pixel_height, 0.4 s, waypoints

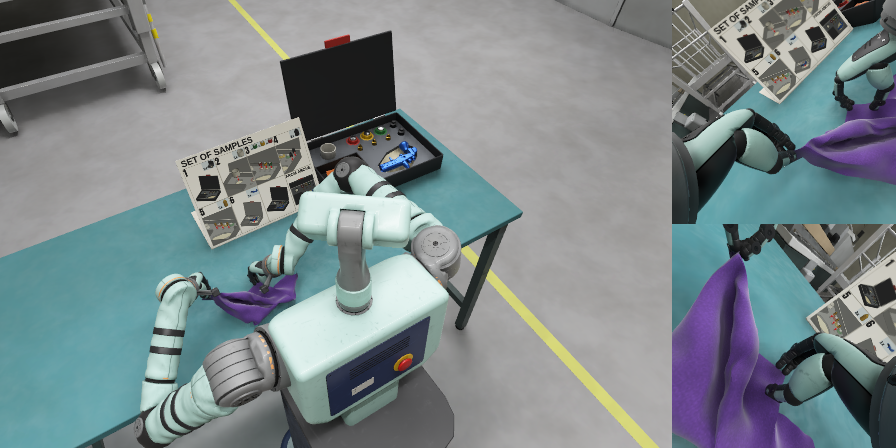R -230 1157 786, -4 100 -6, -77 1 64, 24, tips 12 21 104, 18 57 105, 4 57 105. L -357 1092 711, 21 98 6, 30 0 -95, 0, tips 13 -35 103, 17 -46 105, 3 -44 103. Base. Camera 1180, 0 75 66, 100 0 0

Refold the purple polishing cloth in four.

R259285014500500500501t500500500i500500500m500500500 L207293088500500500500t502486494i499512495m500502499 B500500500
